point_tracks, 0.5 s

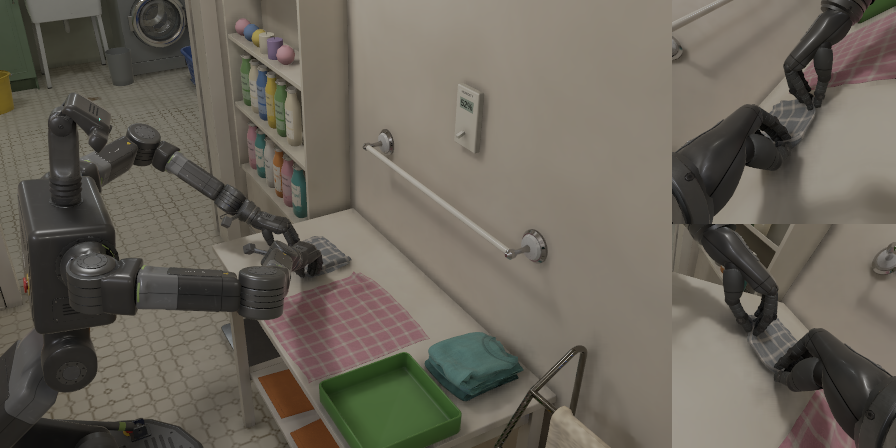R -90 128 1928, 11 63 77, 40 -73 55, 0, tips 15 38 126, 21 51 126, 1 52 127, -12 47 121, -28 49 109. L -142 86 2006, 34 87 35, -91 22 35, 0, tips 17 -47 120, 20 -61 125, 4 -59 125, -13 -56 122, -28 -57 109. Base. Camera 1841, -2 -86 -50
0: (295.7, 243.0, 1.837)
1: (300.8, 272.5, 1.923)
2: (303.9, 266.9, 1.934)
3: (0.015, 0.038, 0.126)
4: (0.021, 0.051, 0.126)
5: (0.001, 0.052, 0.127)
6: (-0.012, 0.047, 0.121)
7: (-0.028, 0.049, 0.109)
10: (269.7, 216.3, 1.964)
11: (282.4, 253.7, 2.009)
12: (288.6, 252.3, 2.002)
13: (0.017, -0.047, 0.120)
14: (0.020, -0.061, 0.125)
15: (0.004, -0.059, 0.125)
16: (-0.013, -0.056, 0.122)
17: (-0.028, -0.057, 0.109)
base: (0.000, 0.000, 0.000)

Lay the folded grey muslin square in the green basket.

0: (296.0, 240.4, 1.834)
1: (301.0, 270.1, 1.920)
2: (304.1, 264.5, 1.931)
3: (0.019, 0.074, 0.108)
4: (0.019, 0.031, 0.117)
5: (0.005, 0.039, 0.120)
7: (-0.028, 0.050, 0.109)
10: (270.2, 213.4, 1.960)
11: (282.9, 250.9, 2.006)
12: (289.1, 249.5, 1.999)
13: (0.019, -0.064, 0.112)
14: (0.020, -0.042, 0.119)
15: (0.004, -0.050, 0.121)
16: (-0.013, -0.054, 0.121)
17: (-0.028, -0.056, 0.109)
